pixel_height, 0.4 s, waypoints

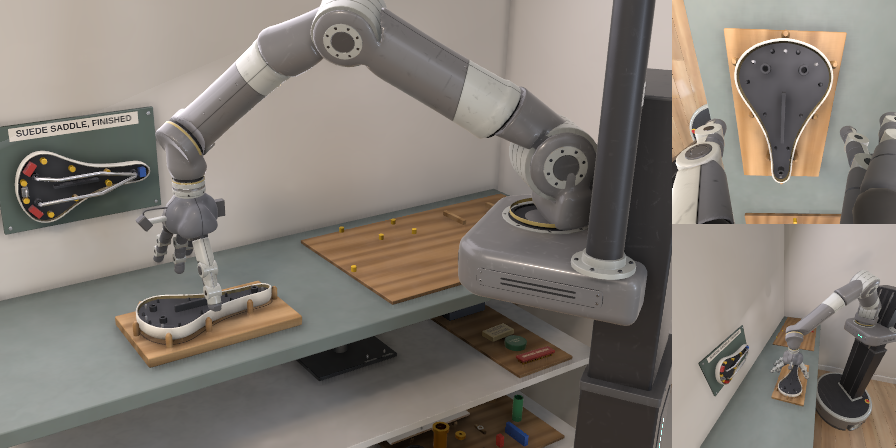R -268 703 1488, 0 100 0, -50 0 87, 152, tips 0 -92 176, 30 122 159, 0 90 178, -30 123 158. Base. Camera 803, 0 37 93, 100 1 0

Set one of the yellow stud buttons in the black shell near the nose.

R217273100500504500475t500516499i500503498m500482500r500502499 B500500500
